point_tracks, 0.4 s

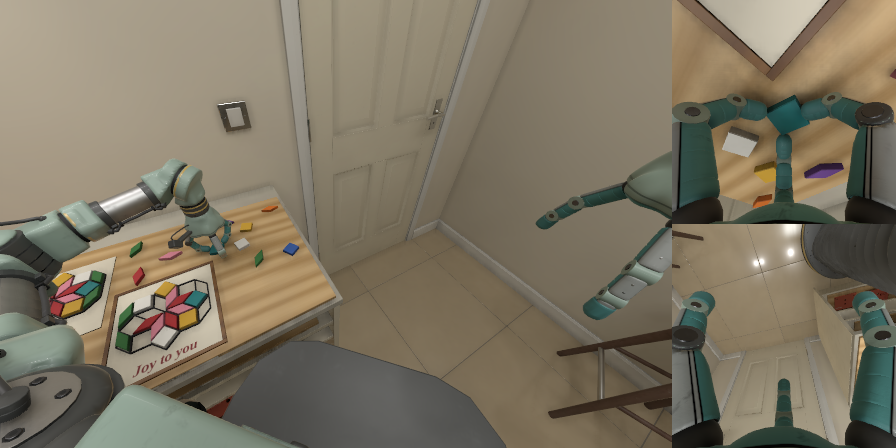R 338 50 279, 0 74 68, -96 -19 20, 142, tips 0 -82 147, 71 41 147, -71 41 147. L -348 74 665, 0 73 68, -98 14 -14, 39, tips 0 28 132, 24 -14 133, -23 -14 133. Base. Camera 525, 0 -73 -68
0: (717.1, 179.8, 0.198)
1: (689.0, 278.5, 0.263)
2: (531.7, 249.5, 0.296)
3: (0.000, -0.082, 0.147)
4: (0.071, 0.041, 0.147)
5: (-0.071, 0.041, 0.147)
10: (201.2, 217.9, 0.583)
11: (207.3, 249.6, 0.661)
12: (228.2, 246.6, 0.669)
13: (0.000, 0.028, 0.132)
14: (0.024, -0.014, 0.133)
15: (-0.023, -0.014, 0.133)
base: (0.000, 0.000, 0.000)

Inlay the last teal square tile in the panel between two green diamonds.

0: (717.4, 179.8, 0.198)
1: (689.2, 278.6, 0.263)
2: (531.9, 249.6, 0.296)
10: (201.1, 218.0, 0.583)
11: (210.3, 249.2, 0.662)
12: (225.0, 247.1, 0.668)
13: (0.000, 0.025, 0.132)
14: (0.021, -0.012, 0.131)
15: (-0.020, -0.011, 0.131)
